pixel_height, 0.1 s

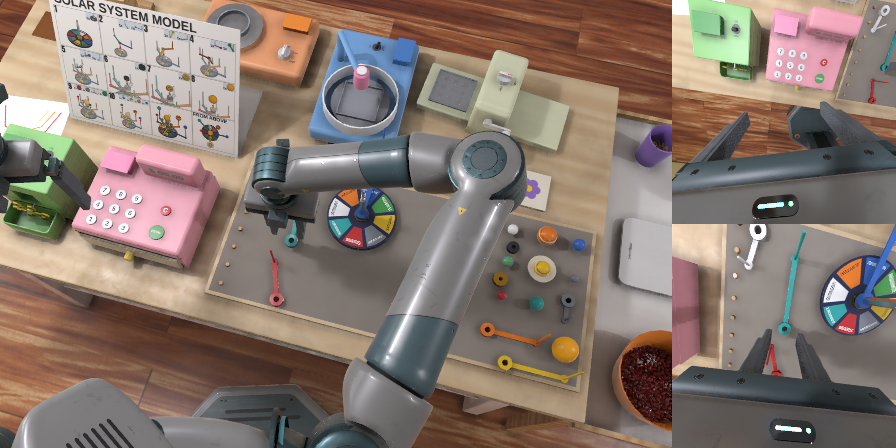R -106 1096 427, 0 100 0, 98 0 -19, 44. L -495 873 390, 0 100 0, 100 0 4, 128. Base. Camera 1177, -1 93 37, 100 1 0

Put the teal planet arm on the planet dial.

R288234051 L042202304 B500500500
